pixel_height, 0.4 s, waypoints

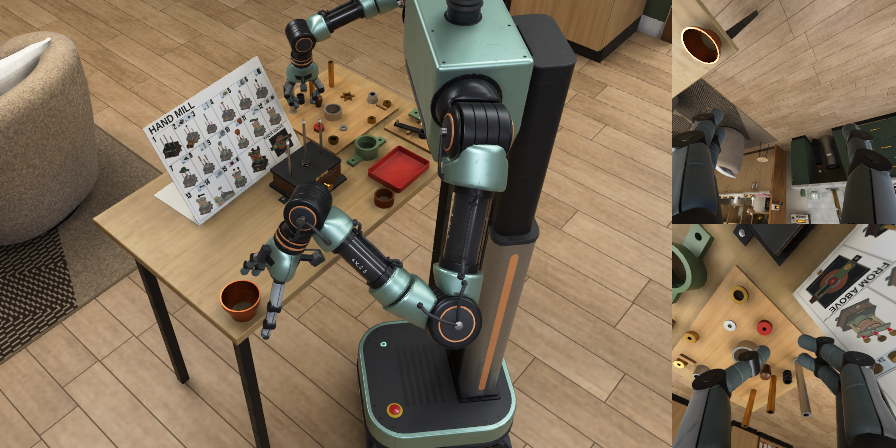R -119 1236 1663, -2 99 14, -99 0 -13, 30, tips 0 -24 146, 12 23 146, -12 23 146. L -164 1031 783, -43 89 -12, 27 0 -96, 126, tips 0 75 145, 12 -74 147, -12 -74 147. Base. Camera 1382, -2 73 69, 100 2 0

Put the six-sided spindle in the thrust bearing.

R290070165484551502500t500500500i500500500m500500500 L258298351 B500500500
